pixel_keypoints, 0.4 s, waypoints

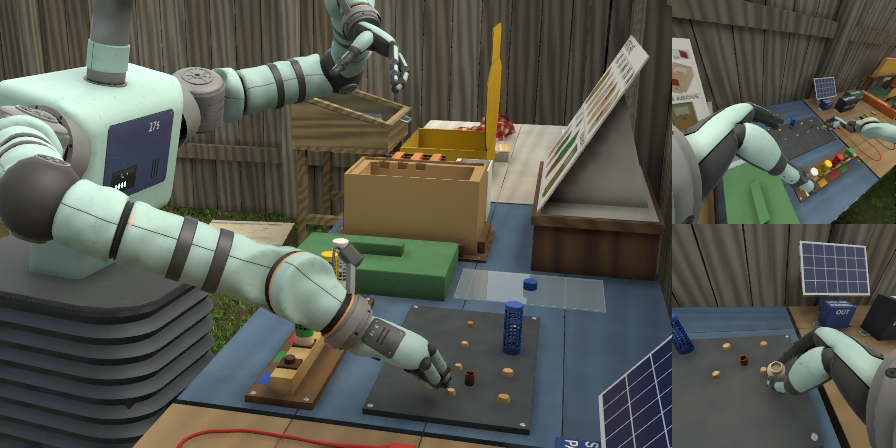R 111 178 1014, 45 58 67, 73 20 -66, 11, tips 13 22 105, 13 54 106, 5 37 58. L 45 -225 1331, -37 79 -48, -92 -23 32, 81, tips 13 10 103, 18 -89 104, 3 -89 105. Base. Camera 1351, 0 -96 -29

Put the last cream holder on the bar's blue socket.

R467614526517692514527700519t500506499i500494499m500500500 L553200500497271500558288500 B500500500
